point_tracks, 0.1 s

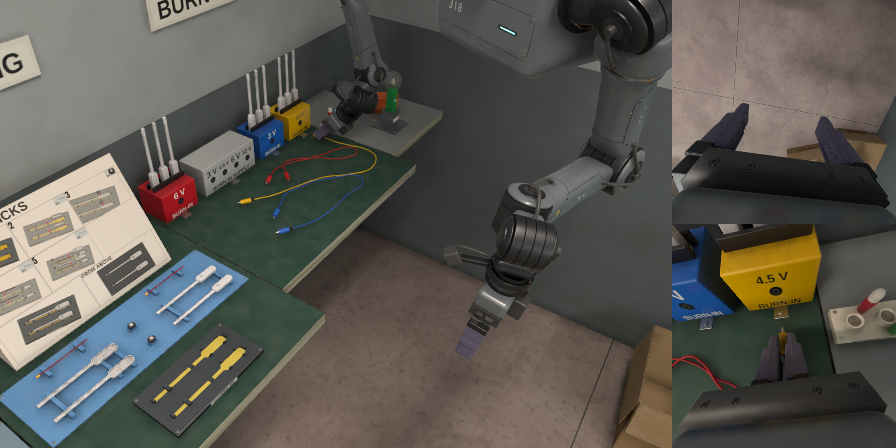R -48 -280 1745, -59 33 74, 54 -53 66, 11. L 237 175 946, -16 72 68, 56 -50 66, 94. Base. Camera 1719, 2 -77 -63
0: (342.9, 113.9, 1.656)
1: (316.7, 134.2, 1.735)
2: (322.2, 130.0, 1.755)
10: (503.3, 281.6, 0.864)
11: (490.2, 307.7, 0.983)
12: (463.5, 350.4, 0.908)
base: (0.000, 0.000, 0.000)

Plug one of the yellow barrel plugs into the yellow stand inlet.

0: (339.4, 107.5, 1.647)
1: (314.6, 127.3, 1.731)
2: (318.3, 124.6, 1.744)
10: (503.0, 281.4, 0.865)
11: (489.9, 307.5, 0.984)
12: (463.1, 350.2, 0.908)
